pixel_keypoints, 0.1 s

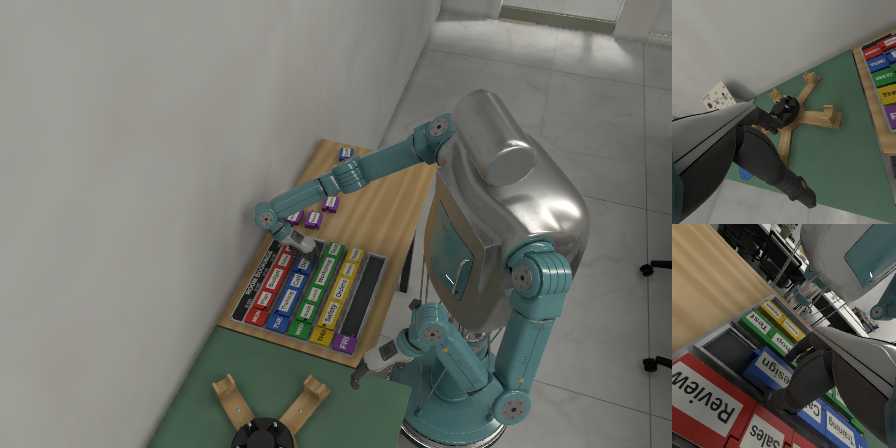R -94 115 1792, 6 67 74, 94 21 -27, 28, tips 15 17 124, 15 76 125, 7 44 63. L 101 351 1322, 2 66 75, 96 -22 18, 96, tips 15 12 123, 21 -106 124, 4 -106 125. Base. Camera 1450, -2 -66 -75

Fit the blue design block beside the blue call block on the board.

R466518502464553501475556503t501516498i501485498m500500500 L544684500 B500500500
